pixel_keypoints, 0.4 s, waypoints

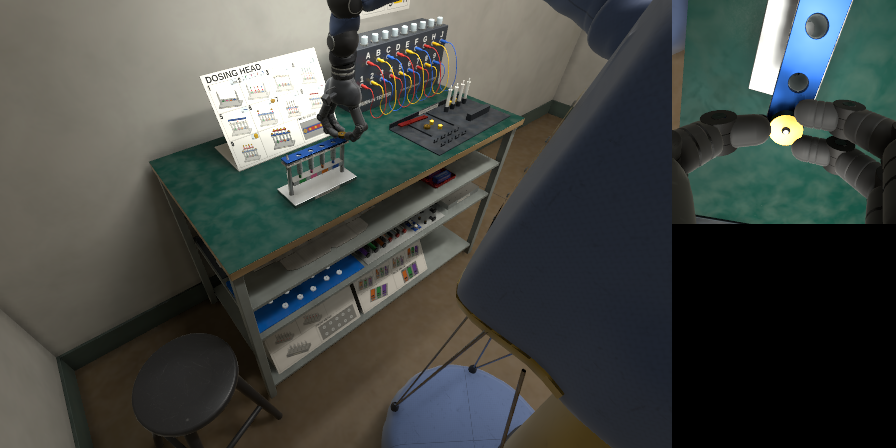R 19 -257 1055, 1 73 69, -77 -43 47, 16, tips 0 -21 158, 15 17 159, -15 17 160. Base. Camera 1474, -1 -73 -68

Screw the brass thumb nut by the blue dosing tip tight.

R506310500509371502502367498t500501499i500500499m500500500 B500500500
